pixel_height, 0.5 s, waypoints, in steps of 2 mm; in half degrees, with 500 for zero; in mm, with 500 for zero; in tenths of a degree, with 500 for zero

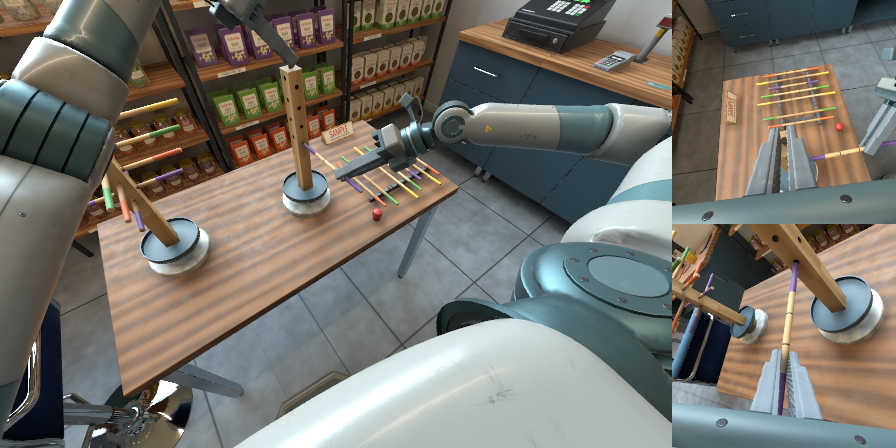R 15 415 480, -81 58 9, 55 71 43, 9. L -102 211 626, 52 77 37, 57 0 -82, 9. Base. Camera 1422, 0 79 62, 100 0 0

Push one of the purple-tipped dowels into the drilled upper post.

R324159503500500500499 L288057605500500500491 B500500500
